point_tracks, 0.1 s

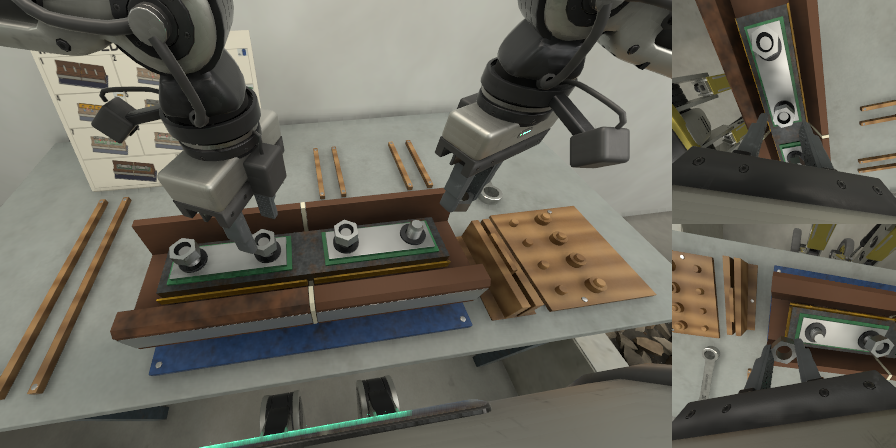R 164 -38 337, 0 60 80, -87 40 -30, 29. L -95 2 311, -1 61 79, 30 -75 58, 44. Base. Head -8 53. Camera 442, 0 -61 -79
0: (509.8, 105.8, 0.241)
1: (473.8, 187.7, 0.344)
2: (446.5, 201.3, 0.330)
10: (222.7, 137.8, 0.216)
11: (268.5, 205.4, 0.329)
12: (242.8, 245.9, 0.292)
base: (0.000, 0.000, 0.000)
head: (-0.140, 0.919)

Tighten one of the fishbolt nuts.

0: (474.2, 119.4, 0.238)
1: (438.4, 200.7, 0.338)
2: (430.6, 209.4, 0.329)
10: (221.3, 138.0, 0.216)
11: (267.9, 205.5, 0.329)
12: (242.0, 245.9, 0.292)
